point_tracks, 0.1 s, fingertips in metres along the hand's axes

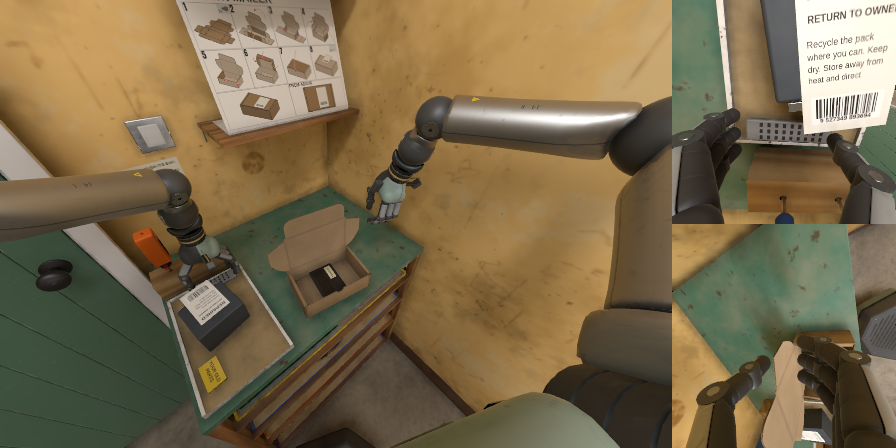R 114 -37 675, -27 57 78, 37 81 -46, 30, tips 0 -25 145, 23 23 147, 0 23 147, -23 22 147. L -363 150 660, -2 76 65, -76 41 -51, 100, tips 0 60 145, 23 -57 147, 0 -58 147, -23 -58 147. Base. Head -16 41. Camera 1465, 0 -75 -66
0: (391.3, 182.4, 0.581)
1: (369.0, 204.2, 0.686)
2: (376.5, 217.2, 0.663)
3 thumb: (0.000, -0.025, 0.145)
4 index: (0.023, 0.023, 0.147)
5 middle: (0.000, 0.023, 0.147)
6 ring: (-0.023, 0.022, 0.147)
10: (196.5, 245.5, 0.582)
11: (189.7, 285.0, 0.629)
12: (232.0, 263.7, 0.690)
13 thumb: (0.000, 0.060, 0.145)
14 index: (0.023, -0.057, 0.147)
15 middle: (0.000, -0.058, 0.147)
16 ring: (-0.023, -0.058, 0.147)
base: (0.000, 0.000, 0.000)
head: (-0.279, 0.714)

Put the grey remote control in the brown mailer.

0: (391.3, 182.4, 0.581)
1: (369.0, 204.1, 0.686)
2: (376.5, 217.2, 0.663)
4 index: (0.023, 0.024, 0.147)
10: (197.1, 245.8, 0.585)
11: (190.2, 285.1, 0.632)
12: (232.4, 263.9, 0.693)
14 index: (0.023, -0.058, 0.147)
